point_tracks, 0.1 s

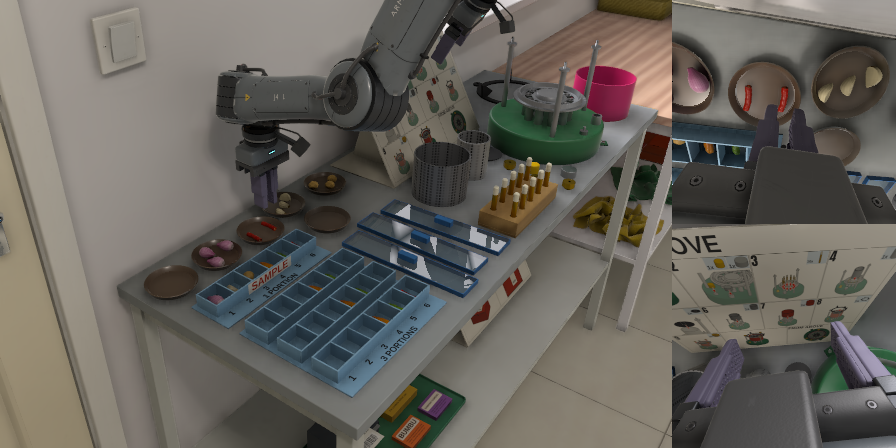R 253 -396 1529, -34 55 76, 53 -55 64, 94. L -137 -50 1331, 1 85 53, 64 -41 64, 15. Base. Camera 739, 0 -84 -53
0: (474.4, 3.6, 1.438)
1: (436.8, 56.3, 1.493)
2: (458.6, 36.7, 1.566)
10: (260.5, 141.3, 1.267)
11: (271.0, 193.7, 1.342)
12: (258.2, 200.7, 1.320)
base: (0.000, 0.000, 0.000)

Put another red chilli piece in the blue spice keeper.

0: (474.3, 3.5, 1.438)
1: (436.7, 56.3, 1.493)
2: (458.5, 36.7, 1.566)
10: (262.0, 148.3, 1.271)
11: (271.8, 200.2, 1.347)
12: (259.1, 207.2, 1.324)
